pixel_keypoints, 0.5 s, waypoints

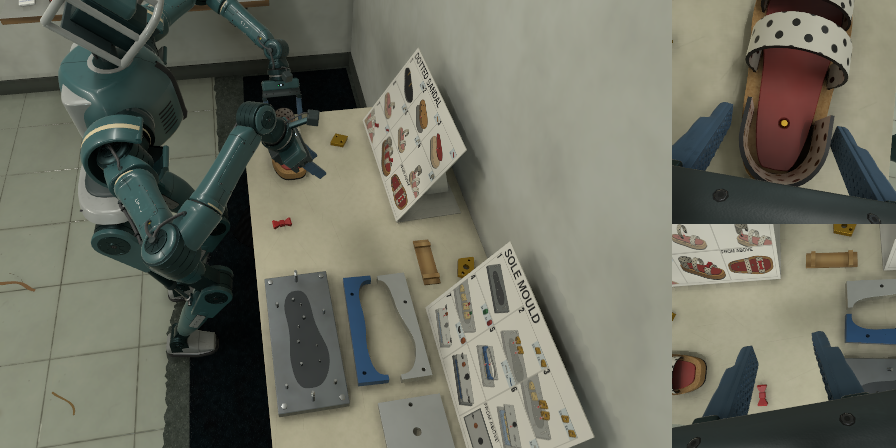R -46 -134 1246, 52 34 78, 36 74 -56, 48. L -160 -325 1733, 9 95 32, -99 13 -11, 86. Base. Camera 1251, 2 -60 -80

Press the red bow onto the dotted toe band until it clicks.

R447372500 L441270469429334470464327470 B500500500
